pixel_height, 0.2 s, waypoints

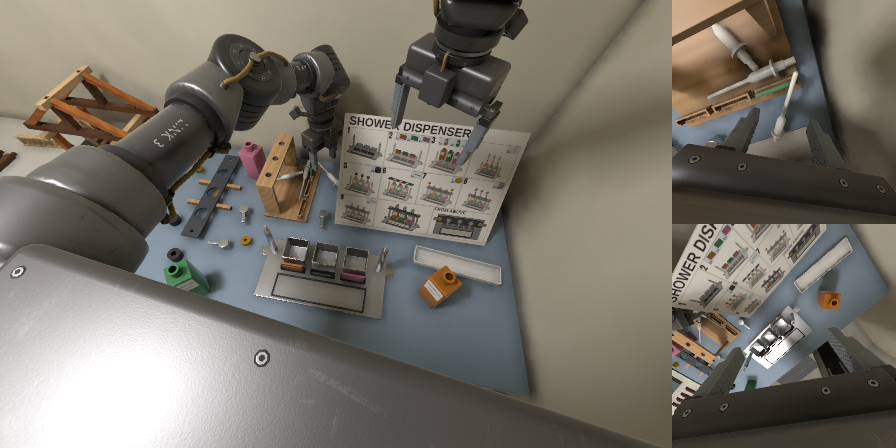R 143 285 333, 0 100 0, 73 0 -68, 110. L -36 600 596, 2 100 -2, 70 0 71, 62. Base. Camera 677, 0 85 53, 100 0 0

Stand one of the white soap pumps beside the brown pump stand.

R428135392 L323159077500500500498
